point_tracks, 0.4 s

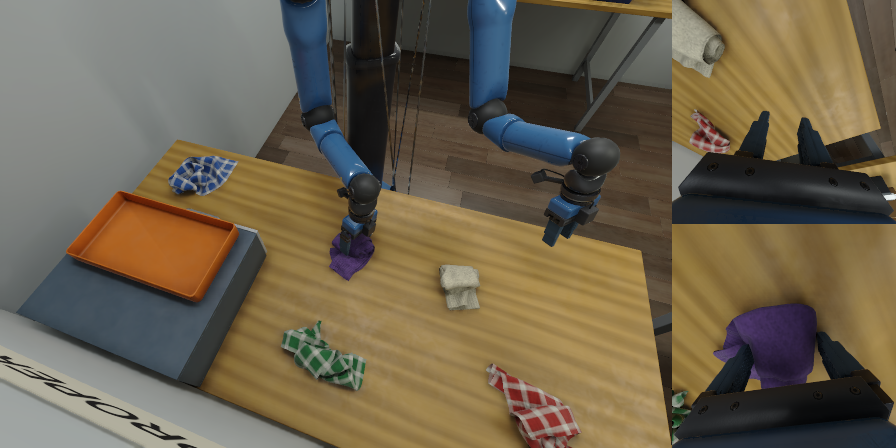R 61 49 985, -4 61 79, 71 -54 45, 89. L 538 28 802, 13 72 69, 90 -37 22, 41. Base. Camera 885, -4 -54 -84
0: (359.4, 214.3, 0.890)
1: (342.5, 250.1, 0.961)
2: (367.5, 229.5, 1.010)
10: (574.7, 196.6, 0.720)
11: (565.8, 230.0, 0.809)
12: (546.9, 239.5, 0.796)
base: (0.000, 0.000, 0.000)

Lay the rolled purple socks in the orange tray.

0: (357.2, 216.4, 0.887)
1: (342.4, 250.7, 0.962)
2: (364.8, 231.9, 1.005)
10: (574.8, 196.6, 0.720)
11: (565.9, 230.0, 0.809)
12: (546.9, 239.5, 0.796)
